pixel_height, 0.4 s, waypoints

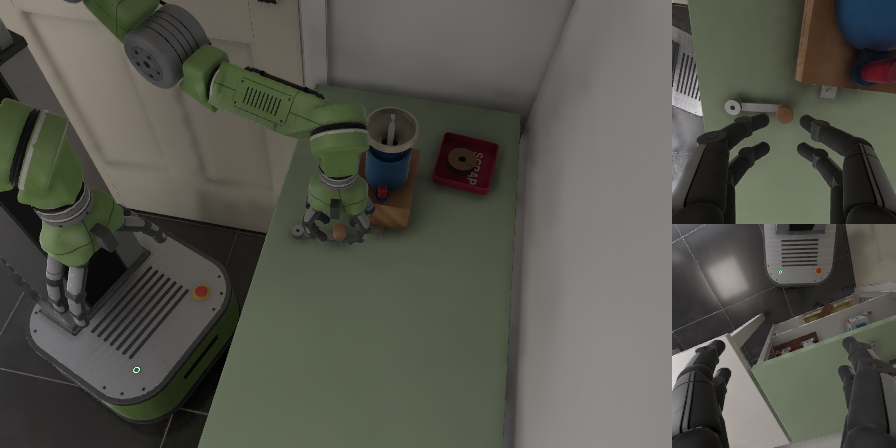R -302 682 365, 0 100 0, 53 0 85, 126, tips 18 -74 147, 18 74 147, -18 74 147, -18 -74 147. L 0 852 536, 0 100 0, 99 0 -13, 33, tips 18 25 147, 18 -25 147, -18 -25 146, -18 24 147. Base. Camera 918, 0 84 54, 100 0 0

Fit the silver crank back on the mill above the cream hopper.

R111268236 L337236038500502499499t500498500i500501500m500501500r500499500 B500500500
